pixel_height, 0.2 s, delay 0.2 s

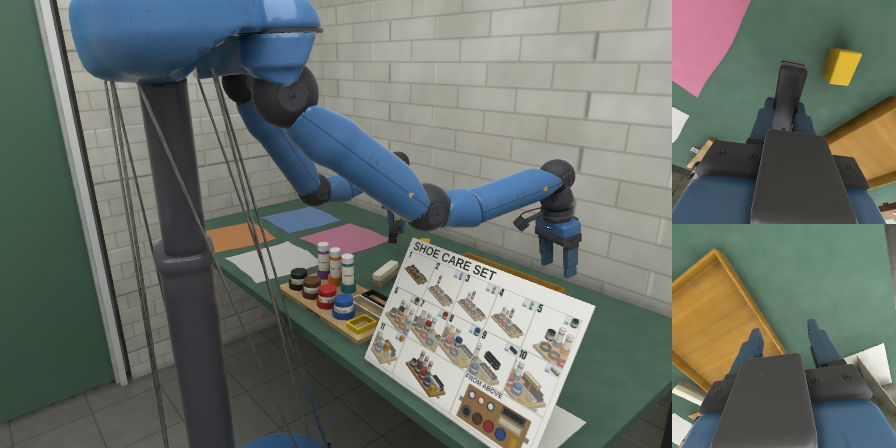R 511 498 1067, 16 98 6, 32 0 -95, 64. L 188 576 1563, 0 100 1, 94 0 -35, 29. Base. Camera 680, -1 33 94, 100 3 0

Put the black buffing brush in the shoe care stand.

L401235104499478500471 B500500500
